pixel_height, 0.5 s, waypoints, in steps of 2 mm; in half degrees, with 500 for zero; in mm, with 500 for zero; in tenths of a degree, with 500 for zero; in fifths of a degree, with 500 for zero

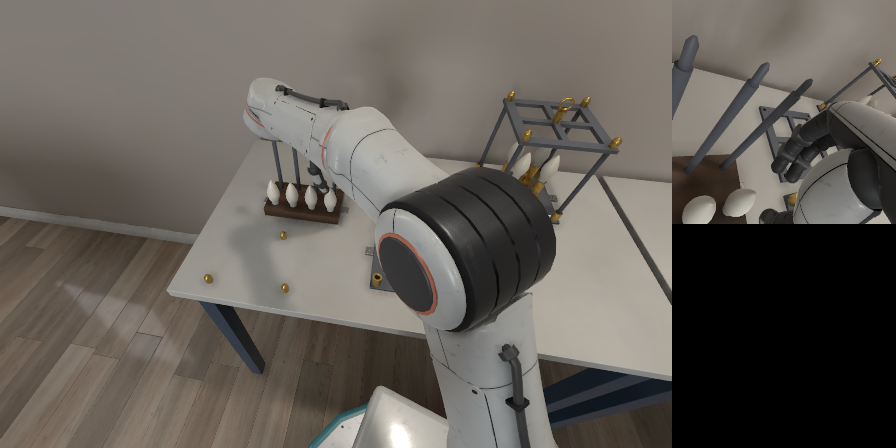R -2 517 589, 7 100 -1, 77 -5 64, 44, tips 21 34 177, 34 99 178, 9 99 178, -15 57 94, -31 55 85. Base. Head 27 49. Camera 1487, 0 76 65, 100 0 0

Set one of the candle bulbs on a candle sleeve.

R328179481502500501499t500500500i501500500m500500500r501500499l501500500
